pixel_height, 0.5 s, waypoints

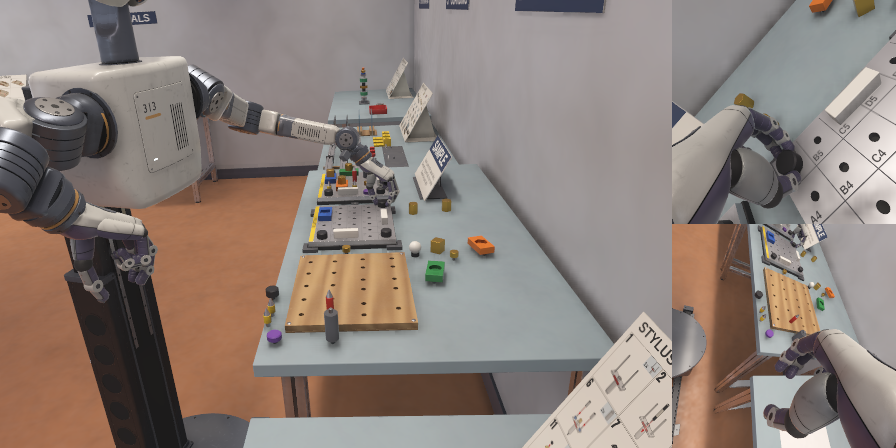R -319 335 622, 0 100 1, 55 0 84, 39, tips 15 20 124, 24 74 126, 6 74 125, -10 40 66, -22 39 59. L 113 563 1501, 1 100 -1, -96 1 29, 21, tips 16 -30 124, 23 -67 125, 6 -67 125, -10 -43 56, -22 -42 51. Base. Camera 589, -2 39 92, 100 5 0

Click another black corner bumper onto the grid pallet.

R119282254t500500500i499500500m500501500r500500500l500500500 L381205012499500500485t503474490i499514496m500512495r500501500l500500500
